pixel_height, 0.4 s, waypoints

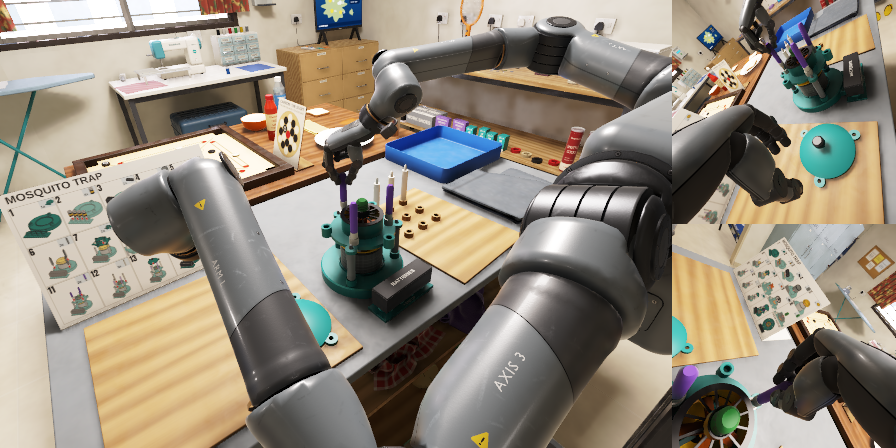R -1 364 731, -4 100 8, -97 -6 24, 7, tips 17 32 123, 24 55 124, 6 56 124, -14 43 56. L -163 394 430, 0 100 0, -23 0 -97, 45, tips 17 -16 124, 26 -78 125, 6 -78 124, -15 -78 121. Base. Camera 598, -2 55 83, 100 4 0

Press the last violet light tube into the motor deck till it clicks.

R341184217500500500493t501510497i500496498m500493497r500498501 L243283204500500500501t500500500i500500500m500500500r500500500 B500500500
